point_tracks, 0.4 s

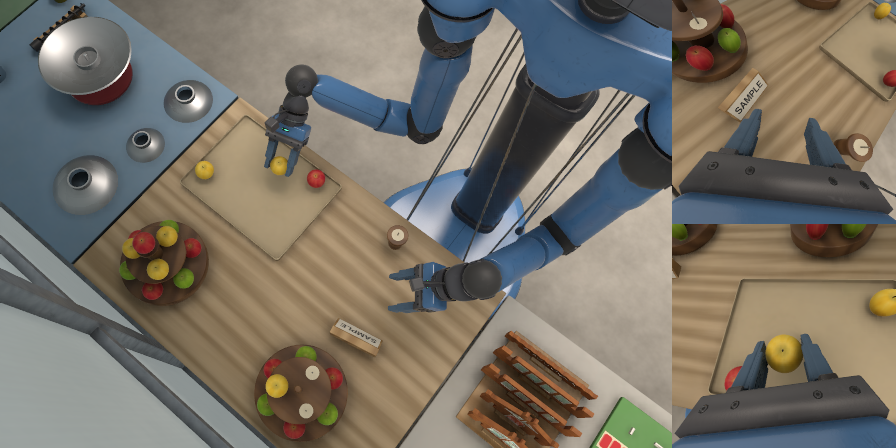R -141 -143 1423, -28 83 48, -91 -38 13, 47. L 135 153 1269, -67 20 72, 7 -94 33, 61. Base. Camera 1373, 0 -33 -94
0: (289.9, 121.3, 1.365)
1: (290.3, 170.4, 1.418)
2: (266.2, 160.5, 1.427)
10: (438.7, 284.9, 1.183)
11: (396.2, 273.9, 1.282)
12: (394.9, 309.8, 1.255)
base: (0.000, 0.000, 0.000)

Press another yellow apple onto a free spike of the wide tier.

0: (282.5, 118.9, 1.271)
1: (284.9, 171.2, 1.325)
2: (260.5, 162.9, 1.331)
10: (438.7, 285.0, 1.183)
11: (396.2, 273.9, 1.282)
12: (394.9, 309.8, 1.255)
